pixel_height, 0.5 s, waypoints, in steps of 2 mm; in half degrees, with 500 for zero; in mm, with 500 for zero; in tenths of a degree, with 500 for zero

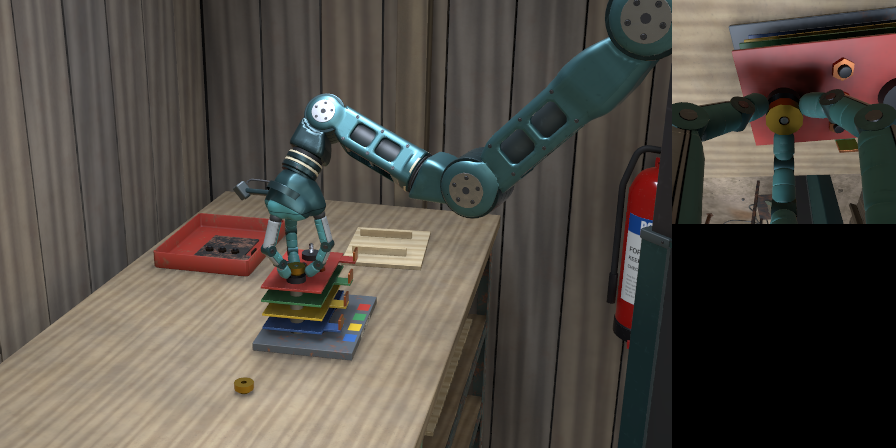R -66 573 1384, 0 100 1, 74 -1 67, 29, tips 0 -23 151, 20 11 152, -19 11 152. Base. Camera 1555, 0 34 94, 100 0 0

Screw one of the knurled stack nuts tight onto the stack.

R296265491499501500480t500511496i484491493m516490492 B500500500
